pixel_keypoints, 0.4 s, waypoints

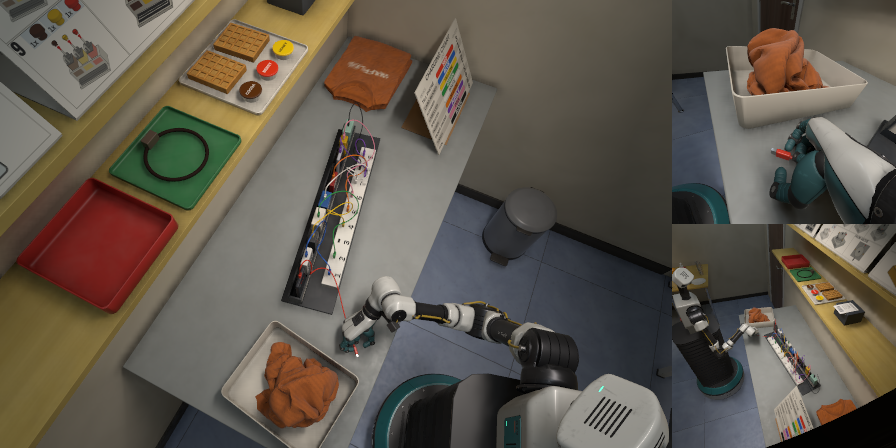R 69 382 1315, 11 79 60, -96 25 -15, 15, tips 17 26 107, 17 68 108, 6 43 74, -10 40 66, -22 39 60. Base. Camera 1352, 2 -45 -89

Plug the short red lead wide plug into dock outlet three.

R520642485532678487515685484t498487504i498511502m500500500r500500500l501500499 B500500500
